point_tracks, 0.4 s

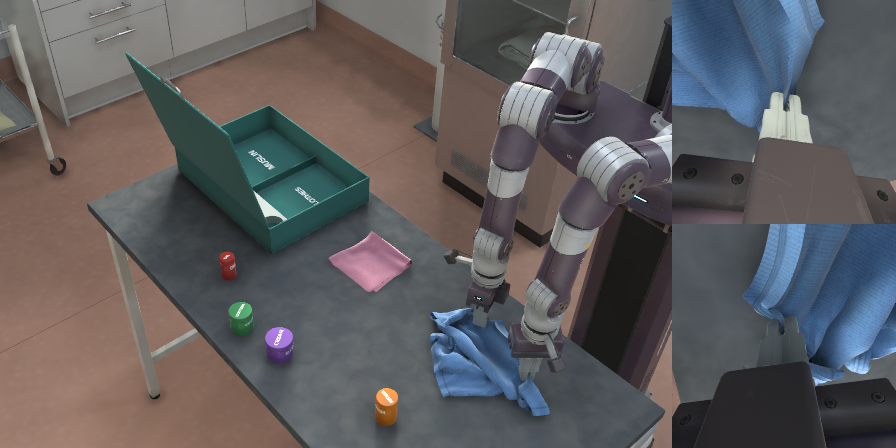R 311 203 1696, 2 75 66, -48 58 -66, 3. L 384 297 1590, -1 74 67, 100 1 1, 4. Base. Camera 1317, 0 -75 -66
0: (486.4, 277.8, 1.617)
1: (482.2, 313.9, 1.704)
2: (478.3, 321.0, 1.689)
10: (536.9, 331.8, 1.509)
11: (531.8, 370.7, 1.590)
12: (520.1, 370.6, 1.589)
base: (0.000, 0.000, 0.000)

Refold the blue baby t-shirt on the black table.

0: (476.6, 261.2, 1.575)
1: (474.6, 300.4, 1.659)
2: (469.9, 306.5, 1.646)
10: (537.3, 317.5, 1.463)
11: (529.6, 356.0, 1.548)
12: (519.1, 357.6, 1.544)
